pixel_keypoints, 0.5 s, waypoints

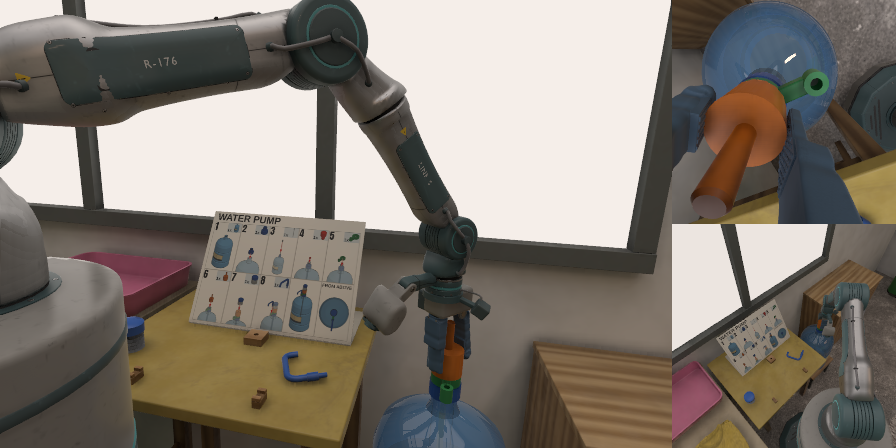R 189 261 745, -2 98 21, -83 10 -55, 59. Base. Camera 465, 3 -98 -21

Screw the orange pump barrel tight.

R600616516612702495577705538 B500500500
